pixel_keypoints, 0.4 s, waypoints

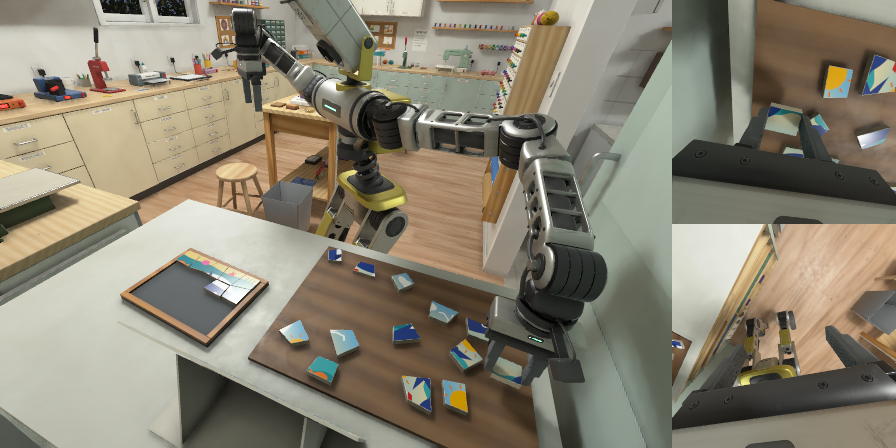R -257 -376 937, -4 83 55, -46 -51 73, 110. L 277 233 485, -3 83 55, -90 -27 35, 43. Base. Camera 510, 4 -83 -55

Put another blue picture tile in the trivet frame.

R412253500 L624612544593665557617707520 B500500500
